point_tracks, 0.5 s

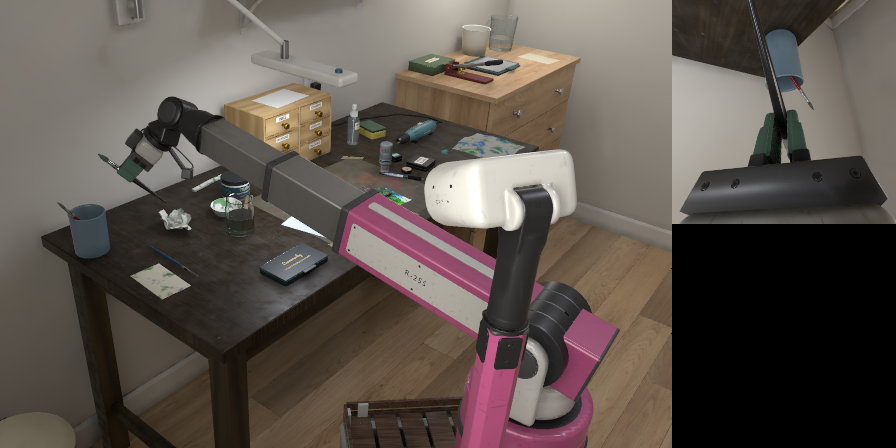R -474 -119 1517, -70 65 29, 10 49 -87, 11. Camera 1604, 3 -87 -49
0: (159.7, 134.4, 1.482)
1: (127.9, 167.9, 1.530)
2: (125.5, 173.7, 1.503)

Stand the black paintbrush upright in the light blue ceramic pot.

0: (155.6, 134.6, 1.481)
1: (119.9, 166.3, 1.520)
2: (118.3, 170.0, 1.503)
